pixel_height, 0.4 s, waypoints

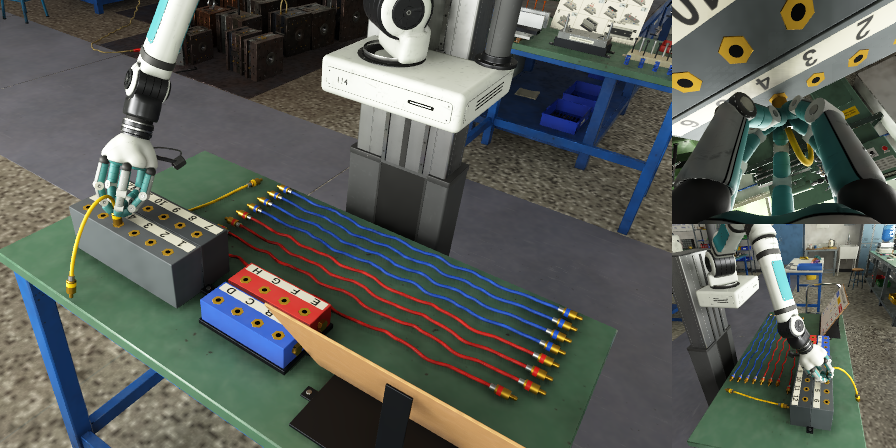R -394 654 956, -22 86 -46, -36 -51 -78, 6, tips 0 -8 139, 10 -5 146, 9 8 145, -10 8 146, -10 -6 146. Base. Camera 798, 4 57 82, 100 -6 0

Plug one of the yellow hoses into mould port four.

R119214130500500500515t500513490i464514466m476471468r525472468l536515466 B500500500
